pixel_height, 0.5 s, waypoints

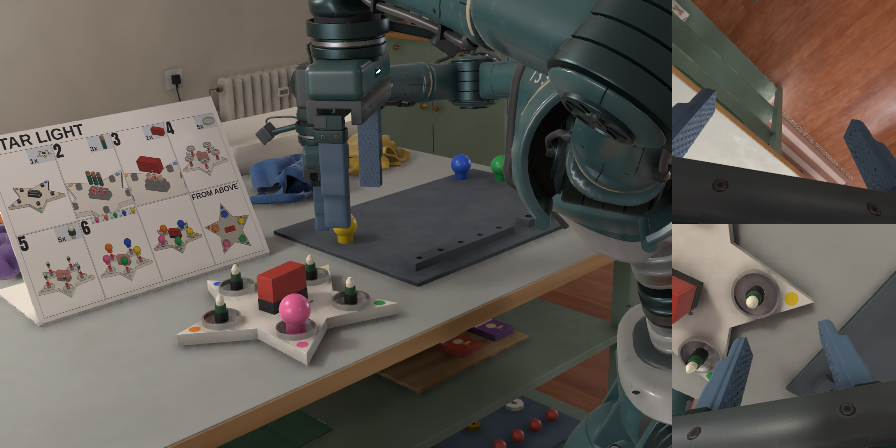R -43 448 1368, -1 100 0, 2 0 100, 58. L 5 233 777, 0 100 0, -26 0 -97, 110. Base. Camera 562, -2 32 95, 100 5 0

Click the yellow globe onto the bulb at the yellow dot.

R341194096500500500500 L354191329 B500500500
